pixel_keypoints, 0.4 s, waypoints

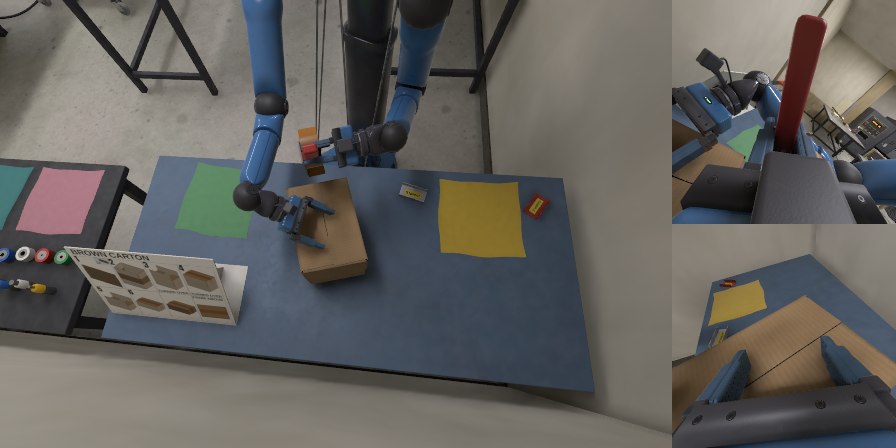R -32 12 910, 86 37 36, -26 91 -32, 94. L -73 -175 831, -98 21 -1, -21 -97 -10, 26. Base. Camera 1067, -6 -34 -94

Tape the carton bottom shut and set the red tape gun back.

R450482506493479507482534508 L513380529468389534470400527 B500500500
